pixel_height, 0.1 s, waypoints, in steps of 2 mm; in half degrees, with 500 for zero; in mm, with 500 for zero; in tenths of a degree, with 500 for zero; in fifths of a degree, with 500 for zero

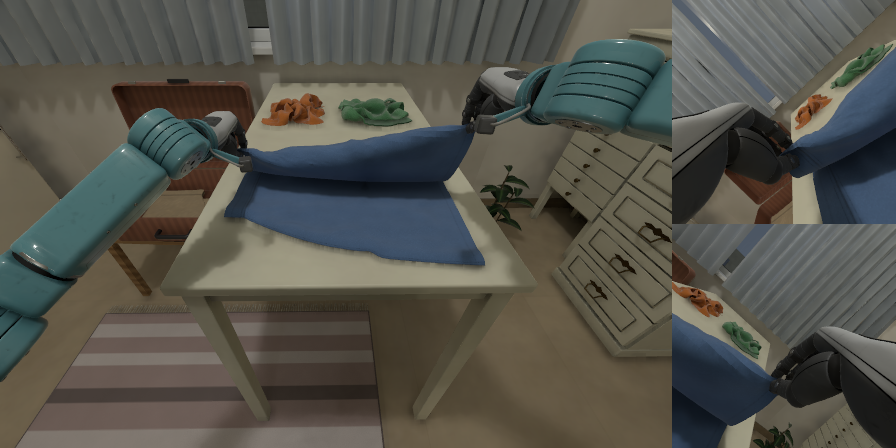R 237 189 481, 0 85 53, -1 -53 85, 0, tips 17 43 123, 22 56 126, 4 51 123. L -202 271 534, 0 85 53, 1 53 -85, 0, tips 19 -43 122, 24 -60 126, 3 -56 124. Base. Head -5 41. Camera 1147, 0 66 76, 100 0 0

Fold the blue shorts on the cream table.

R474138472501500500500t503533481i497474487m501492495 L237158434502500500501t502468482i496525488m501510495 B500500500 E500498
